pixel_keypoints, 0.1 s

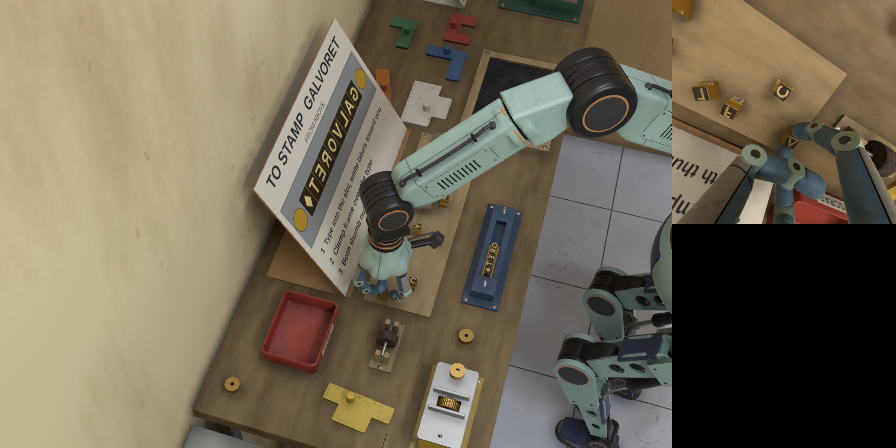R 87 111 1625, 3 58 82, -30 79 -54, 28, tips 0 28 102, 17 10 146, -16 9 147. Base. Camera 1422, -2 -58 -81

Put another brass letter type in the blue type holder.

R548535500551576499544605501t500500499i495497500m505498499
